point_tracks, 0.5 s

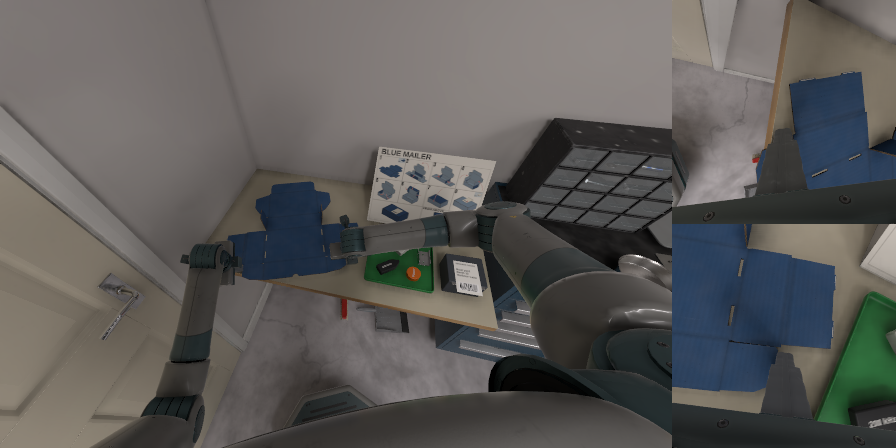R 44 118 901, -2 27 96, 99 -11 5, 0. L -345 157 868, -8 28 96, -10 -96 27, 0. Base. Head -12 50. Camera 794, 0 -64 -77
0: (349.3, 249.7, 0.785)
1: (344.2, 255.4, 0.901)
2: (349.6, 254.8, 0.901)
10: (226.1, 263.3, 0.753)
11: (237.8, 264.5, 0.870)
12: (237.8, 270.2, 0.865)
base: (0.000, 0.000, 0.000)
head: (-0.209, 0.873)

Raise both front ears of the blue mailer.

0: (338.0, 242.2, 0.745)
1: (333.7, 249.1, 0.860)
2: (339.4, 248.5, 0.861)
10: (233.5, 253.4, 0.719)
11: (244.8, 256.1, 0.836)
12: (244.9, 261.9, 0.831)
